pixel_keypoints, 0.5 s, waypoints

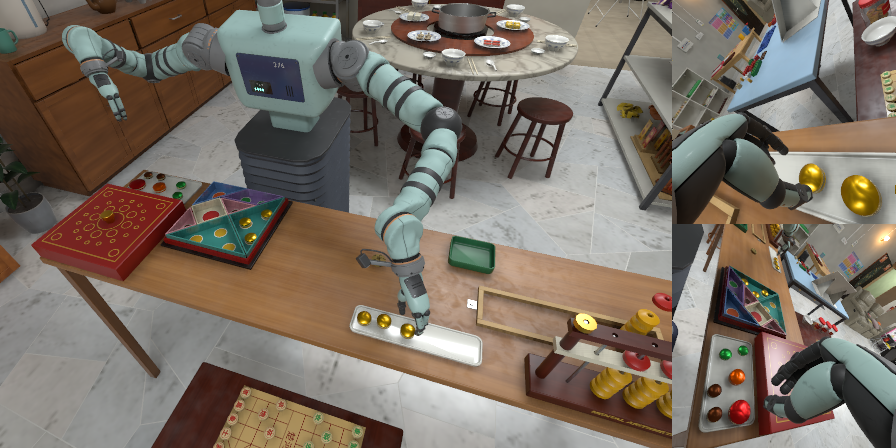R -622 -316 1058, 1 71 70, 54 59 -60, 12, tips 13 27 104, 18 52 105, 3 52 105. L 153 200 755, 1 72 70, -44 -62 65, 27, tips 13 -12 105, 13 -66 105, 6 -37 62. Base. Camera 727, -1 -72 -70

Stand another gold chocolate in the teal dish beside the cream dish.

R267275500285332502287341497t500500500i500500500m500499500 L579606537565644529576665537t500494500i500505500m500500500 B500500500
